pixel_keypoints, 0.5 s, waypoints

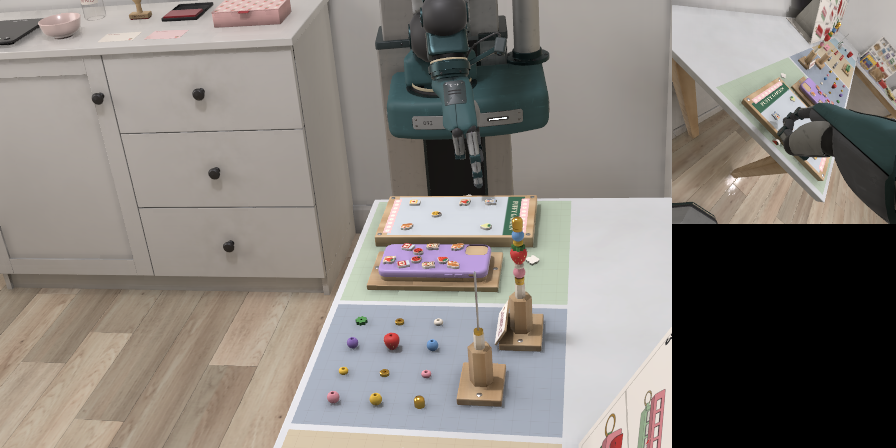R 215 -102 1594, 18 79 58, -8 60 -80, 0, tips 32 79 94, 29 110 121, 6 40 64. Camera 733, -12 -88 -46

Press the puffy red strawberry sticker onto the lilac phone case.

R616324533623411531624421531t501500500i500501500m500499500
